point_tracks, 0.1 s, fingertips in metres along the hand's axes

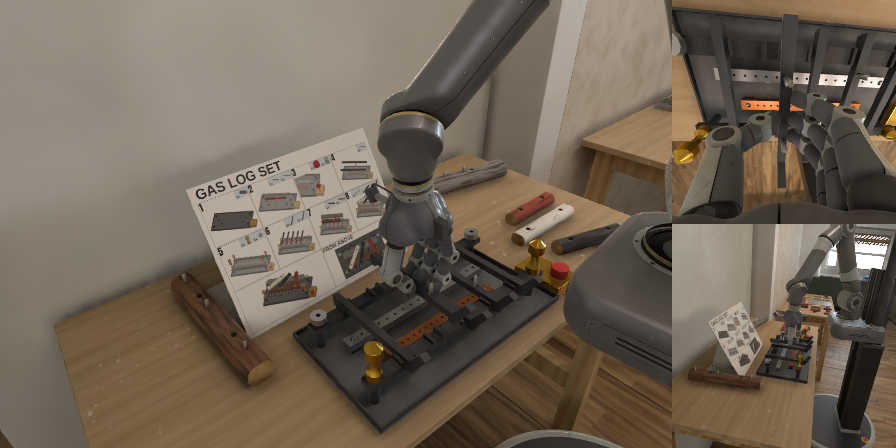R 135 95 788, 12 81 57, 79 -42 44, 7, tips 0 -16 175, 30 14 178, 0 15 178, -30 14 178. Base. Camera 644, -6 -84 -54
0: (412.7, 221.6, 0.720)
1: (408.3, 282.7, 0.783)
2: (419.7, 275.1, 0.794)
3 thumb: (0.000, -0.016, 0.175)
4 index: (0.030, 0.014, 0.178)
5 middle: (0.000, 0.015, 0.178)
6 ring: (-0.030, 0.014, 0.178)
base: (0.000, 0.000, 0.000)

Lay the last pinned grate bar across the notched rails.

0: (406.7, 237.0, 0.725)
1: (403.9, 295.8, 0.788)
2: (412.4, 290.3, 0.797)
3 thumb: (0.000, 0.020, 0.154)
4 index: (0.030, -0.009, 0.168)
5 middle: (0.000, -0.007, 0.168)
6 ring: (-0.030, -0.009, 0.168)
